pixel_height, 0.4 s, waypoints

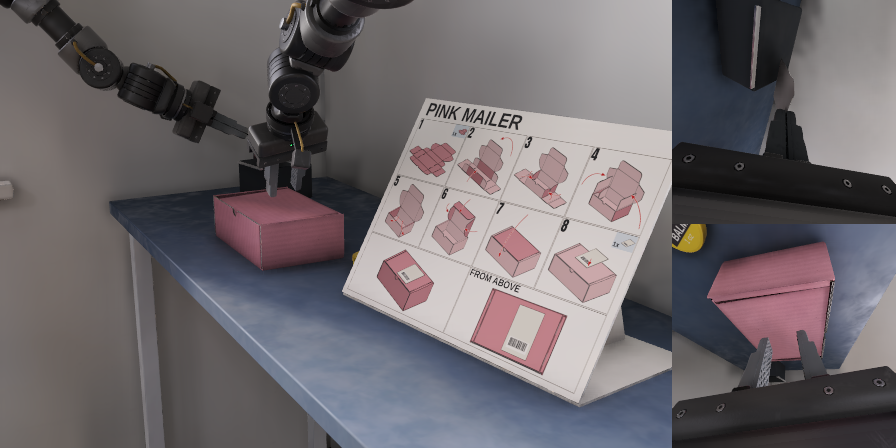R -85 283 1303, -12 83 54, -89 15 -43, 31. L -191 254 1661, 83 46 31, 39 -88 25, 0. Base. Camera 406, 0 26 97, 100 1 0

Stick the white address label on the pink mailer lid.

R314181127503500486469 L251139152500505500501 B500500500
